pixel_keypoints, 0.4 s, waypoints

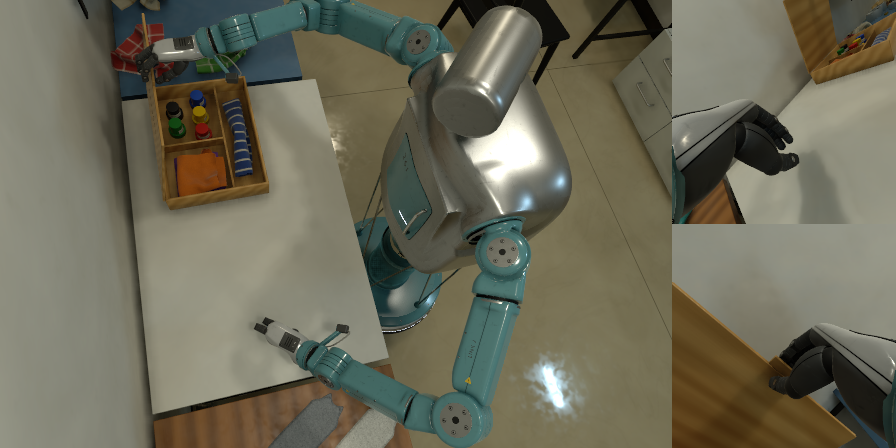R -415 -332 1086, -68 40 62, -69 -7 -72, 15, tips 15 32 124, 21 62 125, 4 62 125. L -153 256 1170, -36 6 93, 83 48 29, 17, tips 15 -31 124, 21 -62 125, 4 -62 125. Base. Camera 1275, 12 -36 -92

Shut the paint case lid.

R368234523347285518333278518t500500500i500500500m500500500 L450666500442658499432651501t500500500i500499500m500500500 B500500500
